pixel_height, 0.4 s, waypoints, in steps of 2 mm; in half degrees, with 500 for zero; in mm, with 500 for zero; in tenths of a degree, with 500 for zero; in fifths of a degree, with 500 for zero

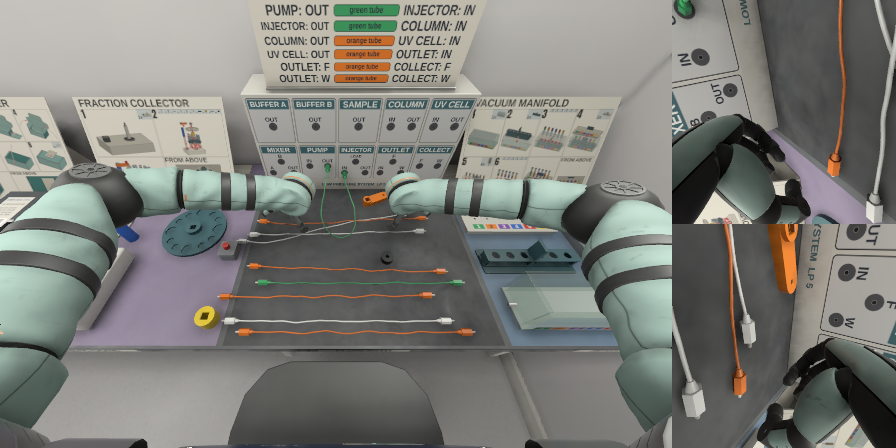R 255 481 438, 73 68 0, -14 15 98, 13, tips 14 21 90, 14 58 92, 5 37 62. L -195 471 427, -76 65 0, -17 -20 -97, 13, tips 14 -21 91, 14 -57 91, 6 -36 62. Base. Head 0 46. Camera 1388, 0 79 62, 100 0 0

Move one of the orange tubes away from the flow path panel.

R426210446502514503500t500500500i500500500m500500500 L259213446507477493501t500500500i500500500m500500500
